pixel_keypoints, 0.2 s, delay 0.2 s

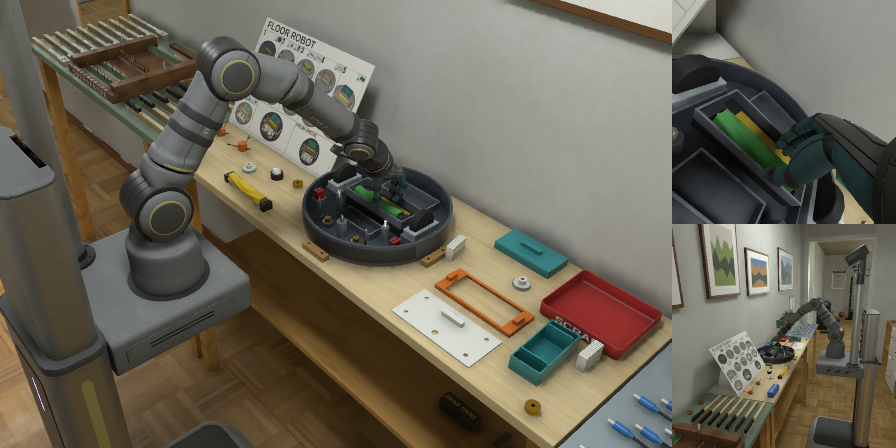R 109 -55 1521, -6 80 59, 75 -36 55, 27, tips 13 18 105, 18 58 106, 3 59 106. Base. Camera 922, 1 -81 -59

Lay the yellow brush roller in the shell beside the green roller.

R516355514502433512521421515t500495500i500507500m500505500 B500500500
